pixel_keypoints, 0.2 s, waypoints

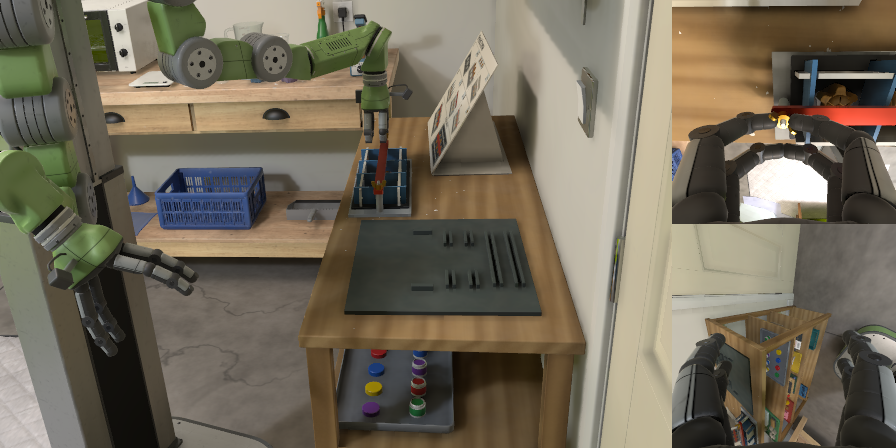R -260 121 992, 65 70 30, -76 59 27, 126, tips 18 -74 147, 18 74 147, -18 74 147, -18 -74 147. L 104 -206 1801, 6 90 42, -13 43 -90, 9, tips 18 11 130, 18 -14 130, -18 -5 130, -18 6 130. Base. Camera 640, -6 -90 -42

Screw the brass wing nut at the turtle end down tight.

R249540500350584500278672500i500500500 L539306499541378501540374498t500501500m500498500r500502500 B500499500
